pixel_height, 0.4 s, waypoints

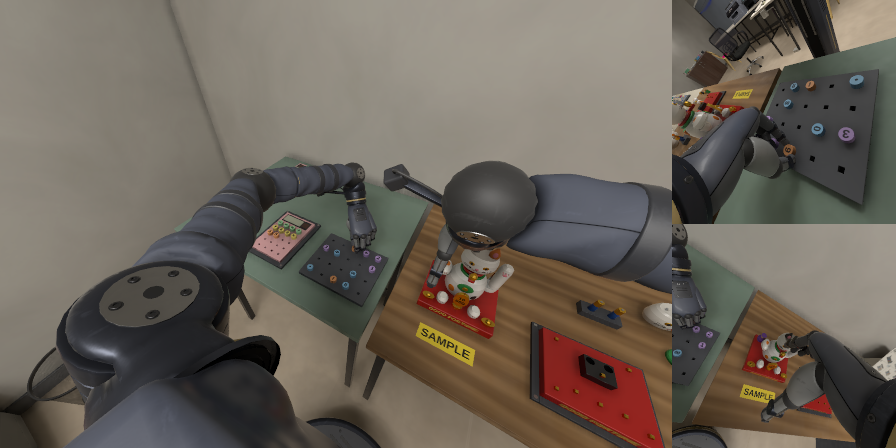R 195 331 258, 0 100 0, 67 0 74, 96, tips 15 -12 123, 21 106 124, 4 106 125, -13 107 122, -28 104 102. L 61 573 494, 1 100 -3, -24 3 97, 7, tips 15 -30 125, 15 -60 126, 6 -44 74, -10 -40 66, -22 -39 59. Base. Camera 602, 0 69 72, 100 0 0

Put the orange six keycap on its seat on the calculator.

R447258270 L354242047500499500493t501485495i502514495m500500495r500500495l501499497 B500500500
